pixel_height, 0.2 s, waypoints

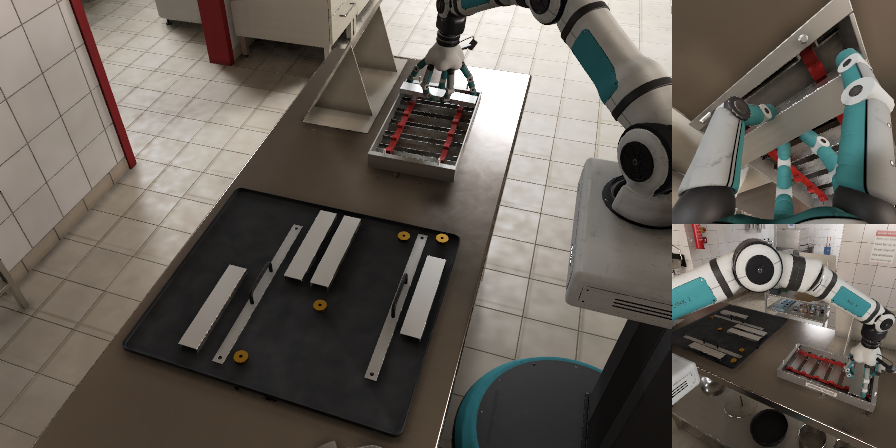R 249 877 1428, -7 100 0, -34 -3 -94, 40, tips 0 -28 146, 90 -30 145, 17 23 146, -16 23 146, -90 -30 145. Base. Camera 933, -3 69 72, 100 4 0

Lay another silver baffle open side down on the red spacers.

R439094049502500499485t500514493i500501501m501489497r500489496l501501501 B500500500
